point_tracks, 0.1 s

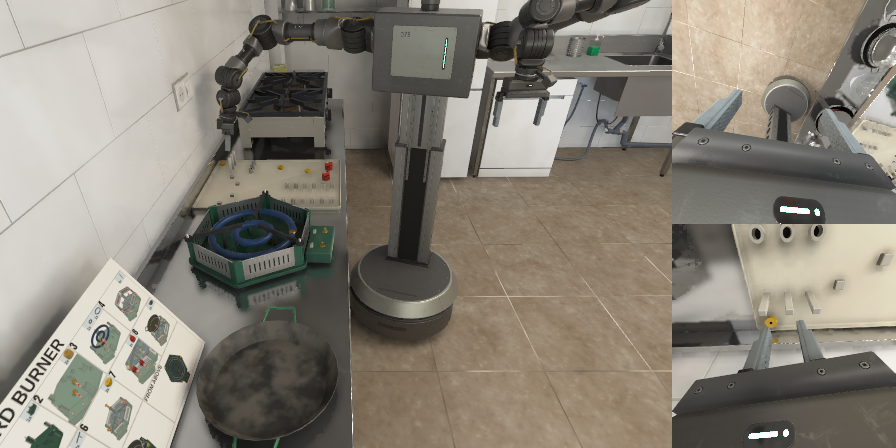R -462 -333 1769, -16 83 53, 18 55 -81, 35. L 518 -294 1189, 1 84 55, -100 4 -5, 110. Base. Camera 790, -1 -84 -54
0: (227.2, 117.8, 1.705)
1: (226.9, 142.4, 1.792)
2: (226.5, 147.6, 1.747)
10: (525.7, 77.3, 1.123)
11: (493.3, 121.1, 1.186)
12: (537.6, 119.6, 1.192)
base: (0.000, 0.000, 0.000)

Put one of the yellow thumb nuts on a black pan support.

0: (224.9, 118.9, 1.728)
1: (225.4, 143.2, 1.815)
2: (223.1, 148.2, 1.769)
